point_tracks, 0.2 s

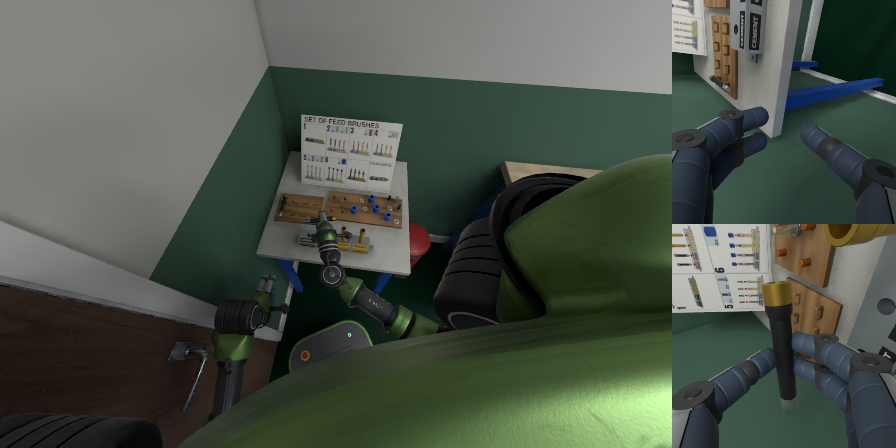R -54 -12 806, -20 -45 87, 2 88 47, 9, tips 0 -13 144, 12 13 146, -12 13 146. L -208 201 729, 5 -31 95, -4 95 31, 26, tips 0 22 145, 12 -21 147, -12 -21 147. Base. Head -22 60. Camera 845, 0 -50 -86
0: (325.3, 236.4, 0.702)
1: (319.7, 215.9, 0.800)
2: (320.1, 223.1, 0.813)
3: (0.000, -0.013, 0.144)
4: (0.012, 0.013, 0.146)
5: (-0.012, 0.013, 0.146)
10: (257.4, 309.8, 0.615)
11: (271.5, 290.7, 0.736)
12: (270.8, 278.6, 0.722)
13: (0.000, 0.022, 0.145)
14: (0.012, -0.021, 0.147)
15: (-0.012, -0.021, 0.147)
base: (0.000, 0.000, 0.000)
head: (-0.392, 1.044)

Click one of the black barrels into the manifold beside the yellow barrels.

0: (322.3, 242.0, 0.709)
1: (319.6, 220.0, 0.805)
2: (321.9, 224.2, 0.816)
3: (0.000, 0.015, 0.128)
4: (0.012, -0.013, 0.132)
5: (-0.012, -0.013, 0.133)
10: (257.4, 309.8, 0.615)
11: (271.6, 290.8, 0.736)
12: (270.8, 278.6, 0.722)
head: (-0.389, 1.042)
